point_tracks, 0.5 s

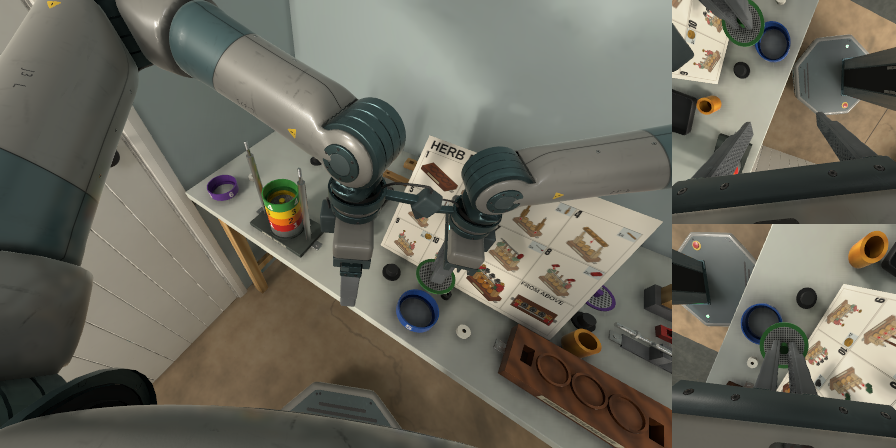R 212 102 564, 0 61 79, 27 -76 59, 14. L 25 78 477, 0 61 79, -9 79 -61, 106. Base. Head 8 52. Camera 622, 0 -61 -79
0: (457.4, 239.2, 0.469)
1: (436.6, 279.1, 0.554)
2: (437.4, 264.9, 0.574)
10: (352.8, 226.2, 0.382)
11: (346.9, 301.9, 0.438)
12: (351.1, 238.1, 0.515)
base: (0.000, 0.000, 0.000)
head: (0.141, 0.908)

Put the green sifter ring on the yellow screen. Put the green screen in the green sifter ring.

0: (458.1, 239.3, 0.469)
1: (437.2, 278.0, 0.556)
2: (437.8, 265.9, 0.573)
10: (354.2, 226.2, 0.382)
11: (347.7, 301.8, 0.438)
12: (351.9, 238.1, 0.515)
base: (-0.004, 0.001, 0.049)
